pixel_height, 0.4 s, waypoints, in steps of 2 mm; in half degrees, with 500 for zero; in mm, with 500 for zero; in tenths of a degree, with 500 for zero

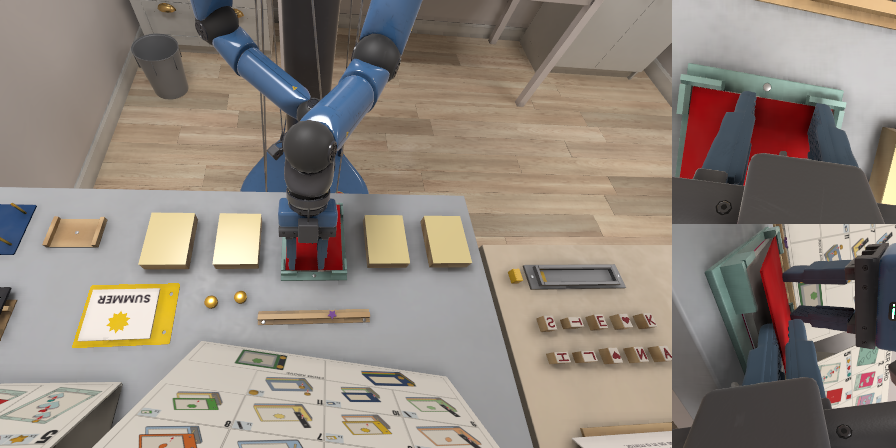R 12 570 361, 5 12 -99, 0 -99 -12, 9. L 2 568 232, 2 91 -42, -100 0 -5, 42. Base. Camera 1459, 9 87 48, 99 -10 0

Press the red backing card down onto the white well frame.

R312195445522500501501 L306259444500500500500 B500500500
